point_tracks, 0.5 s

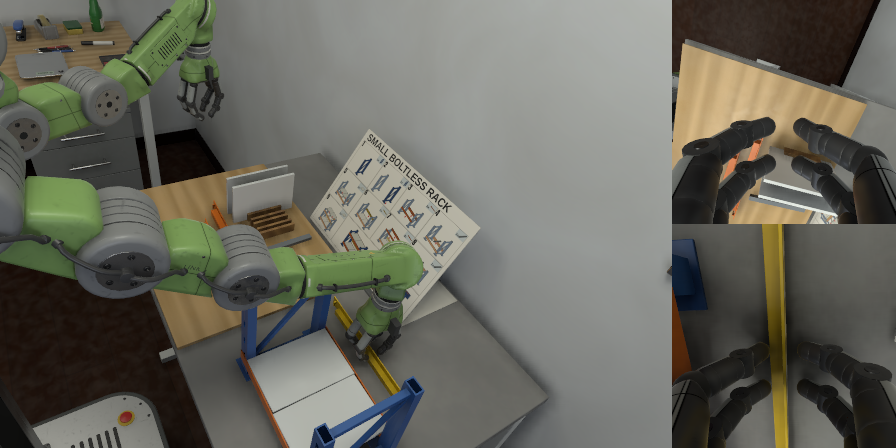R 71 264 1010, -17 75 63, 85 -21 48, 23, tips 18 -19 147, 18 19 147, -18 19 147, -18 -20 147. L -348 -294 1214, -13 75 65, 67 -42 61, 14, tips 18 15 147, 18 -15 147, -18 -15 147, -18 15 146. Base. Camera 872, 13 -74 -65
0: (381.0, 309.6, 0.934)
1: (359.9, 348.4, 0.999)
2: (376.0, 341.7, 1.020)
3: (0.018, -0.019, 0.147)
4: (0.018, 0.019, 0.147)
5: (-0.018, 0.019, 0.147)
6: (-0.018, -0.020, 0.147)
10: (198.0, 65.3, 1.136)
11: (206.4, 108.2, 1.225)
12: (195.3, 111.8, 1.204)
13: (0.018, 0.015, 0.147)
14: (0.018, -0.015, 0.147)
15: (-0.018, -0.015, 0.147)
16: (-0.018, 0.015, 0.146)
base: (0.000, 0.000, 0.000)

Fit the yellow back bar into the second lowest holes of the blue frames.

0: (375.3, 312.6, 0.932)
1: (356.5, 350.6, 1.001)
2: (372.9, 343.3, 1.021)
3: (0.018, -0.020, 0.146)
4: (0.018, 0.020, 0.147)
6: (-0.018, -0.021, 0.147)
10: (198.0, 65.3, 1.136)
11: (206.3, 108.2, 1.225)
12: (195.4, 111.8, 1.204)
16: (-0.018, 0.015, 0.147)
